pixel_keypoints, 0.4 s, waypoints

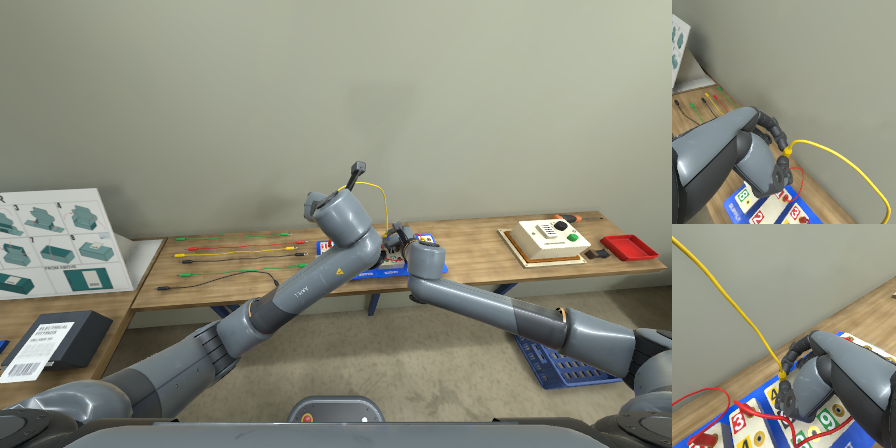R 152 48 713, -59 16 79, 68 -43 59, 0, tips 17 35 108, 25 55 109, 6 45 63, -14 43 56. L -3 -44 574, 41 3 91, 89 21 -41, 0, tips 17 -36 108, 25 -56 109, 6 -45 64, -14 -43 56. Base. Head 0 48. Camera 624, 0 -67 -74

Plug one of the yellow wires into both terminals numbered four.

R579514502544525498549519506t503514493i499488493m500500500r500500501 L474464500502474497494472503t503487493i499512493m500500500r500500500 B500500500 E499501
